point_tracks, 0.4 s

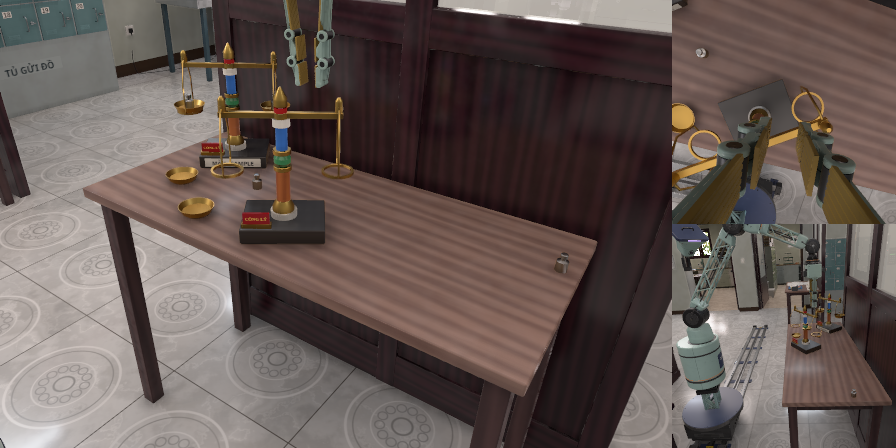R -48 -295 1038, 3 87 49, 90 19 -40, 31. Base. Camera 1365, 2 -86 -50
0: (306.9, 5.5, 0.979)
1: (298.7, 70.5, 1.048)
2: (321.9, 72.7, 1.027)
base: (0.000, 0.000, 0.000)

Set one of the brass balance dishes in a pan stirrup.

0: (252.9, 18.8, 1.029)
1: (253.0, 81.8, 1.092)
2: (276.7, 79.8, 1.080)
